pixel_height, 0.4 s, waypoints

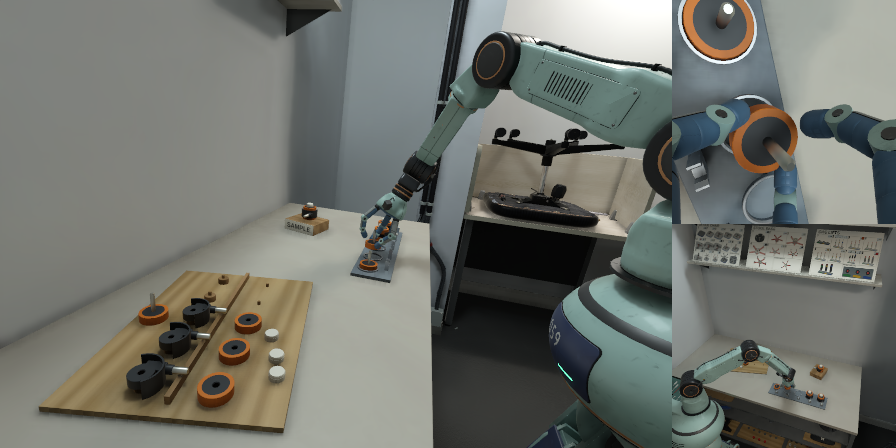R 134 319 945, -46 88 -6, -53 -22 82, 44, tips 0 -35 146, 18 11 143, -29 18 147. Base. Camera 391, 2 29 96, 100 -9 0

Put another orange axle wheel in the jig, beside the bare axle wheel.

R370239066500500500485t500510497i500500500m509487496 B500500500
